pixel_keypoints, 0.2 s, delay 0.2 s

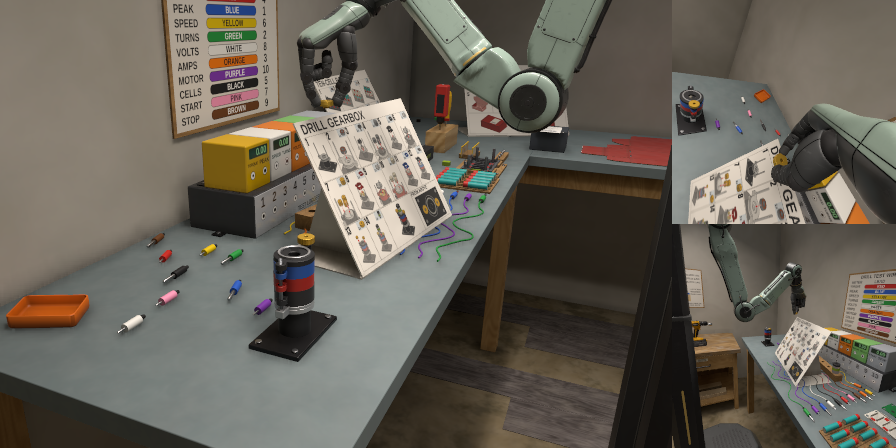R -16 -227 1035, -1 94 34, -97 8 -24, 8, tips 19 38 149, 21 76 150, 9 53 80, -13 50 71. Base. Camera 443, 1 -94 -34

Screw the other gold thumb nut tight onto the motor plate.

R472205408478320410466321411t500505499i501495499m500500500r500500500 B500500500
